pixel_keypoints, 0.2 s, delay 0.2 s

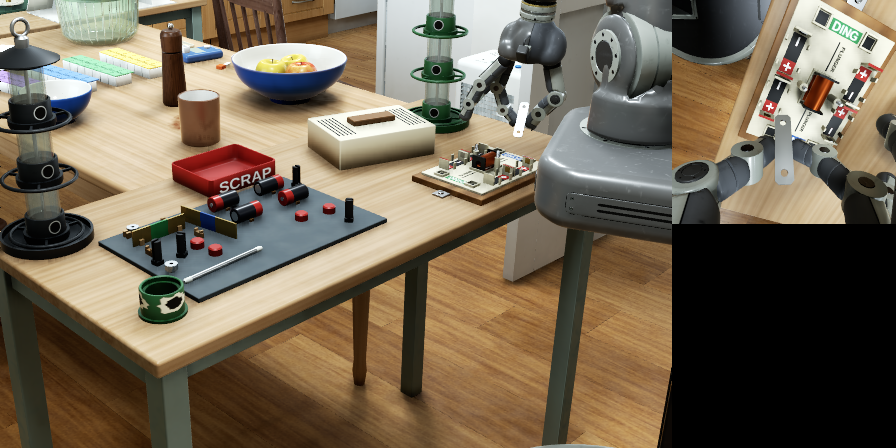R 330 -192 1695, -5 89 46, -91 -23 35, 9, tips 0 -18 175, 30 94 176, 0 14 177, -30 105 172. Base. Camera 1403, 1 -91 -42

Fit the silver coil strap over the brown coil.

R701265500704357509694353510t500507497i500500500m500488495r500503498 B500500500
